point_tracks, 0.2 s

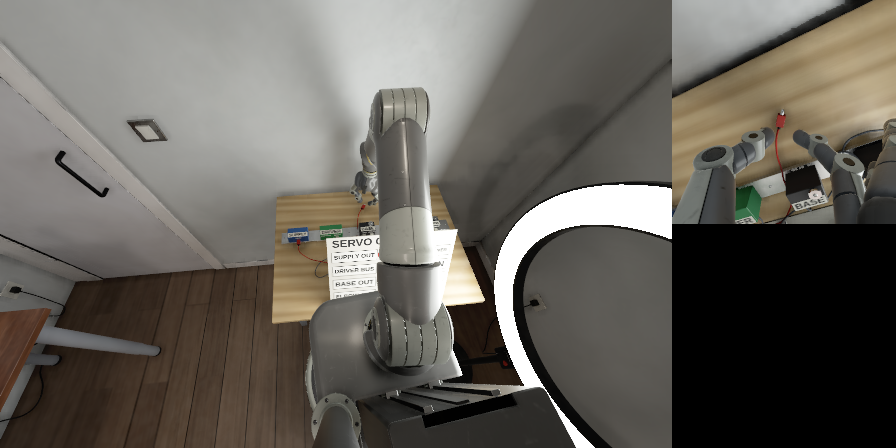R 132 -105 1101, 0 54 84, 94 30 -19, 23, tips 0 -24 176, 30 124 157, 0 22 178, -30 124 157. Base. Camera 940, 0 -53 -85
0: (367.3, 181.4, 1.000)
1: (359.7, 198.3, 1.105)
2: (369.0, 200.9, 1.097)
3: (0.000, -0.024, 0.176)
4: (0.030, 0.124, 0.157)
5: (0.000, 0.022, 0.178)
6: (-0.030, 0.124, 0.157)
base: (0.000, 0.000, 0.000)

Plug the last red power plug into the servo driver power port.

0: (366.9, 182.0, 1.002)
1: (359.5, 198.7, 1.108)
2: (368.7, 201.3, 1.100)
